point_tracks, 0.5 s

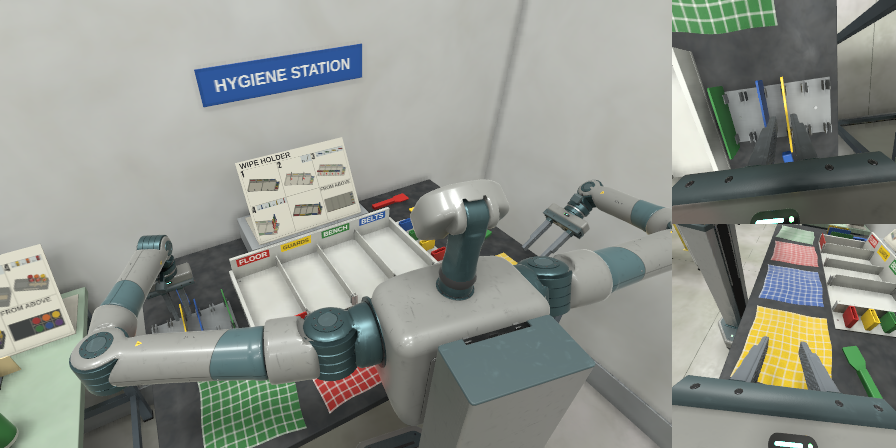R 654 92 1273, -67 73 13, -44 -53 73, 54. L -465 271 1168, 4 80 60, -89 30 -34, 24. Base. Camera 982, -4 -80 -60
0: (560.1, 224.3, 1.257)
1: (542.5, 257.7, 1.246)
2: (524.2, 244.6, 1.300)
10: (169.5, 284.7, 1.096)
11: (174.0, 315.4, 1.161)
12: (188.8, 309.9, 1.175)
base: (0.000, 0.000, 0.000)

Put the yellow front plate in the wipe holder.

0: (560.1, 224.3, 1.257)
1: (542.5, 257.6, 1.246)
2: (524.2, 244.6, 1.300)
10: (168.1, 286.7, 1.101)
11: (172.4, 317.0, 1.165)
12: (187.2, 311.7, 1.180)
